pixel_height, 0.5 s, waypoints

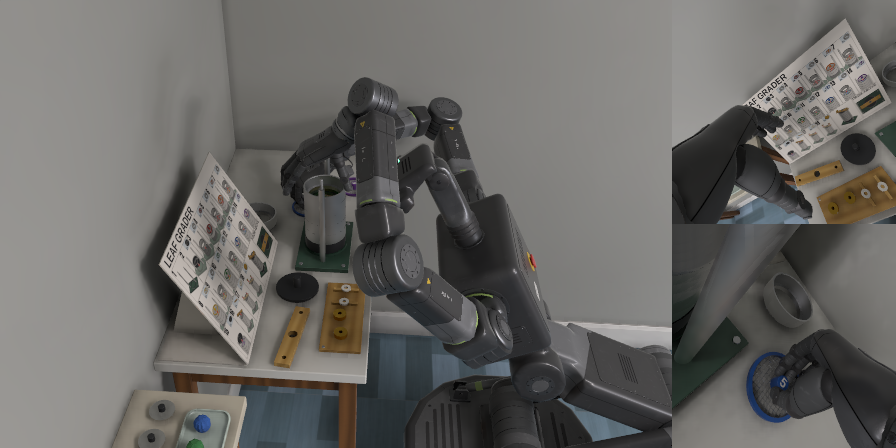R -76 1114 1629, -2 99 12, -99 0 -17, 13, tips 15 33 124, 21 60 125, 4 60 125, -12 56 121, -28 58 109. L -37 782 1209, 0 100 0, 100 0 -8, 96, tips 15 12 123, 21 -106 124, 4 -106 125, -13 -107 122, -28 -104 102. Base. Camera 1132, 0 59 81, 100 0 0

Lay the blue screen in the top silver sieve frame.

R307191058500500500487t500510497i500494498m501494498r500499500l500500500 L317184350 B500500500
